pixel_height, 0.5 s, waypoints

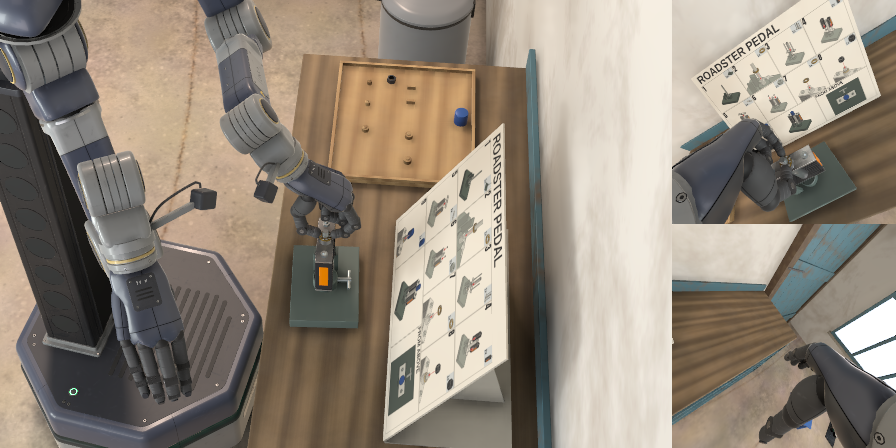R -197 1212 738, 0 100 0, 35 0 -94, 96, tips 15 -12 123, 21 106 124, 4 106 125, -13 107 122, -28 104 102. L 1 1382 1049, -2 99 -14, -100 -1 3, 6, tips 18 -31 107, 18 -60 108, 6 -45 63, -10 -43 56, -22 -42 51. Base. Camera 1524, 1 79 61, 100 -1 0

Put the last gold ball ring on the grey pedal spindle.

R168350312 L325236142500500500510t500506500i499492500m500501503r500501502l500502502 B500500500
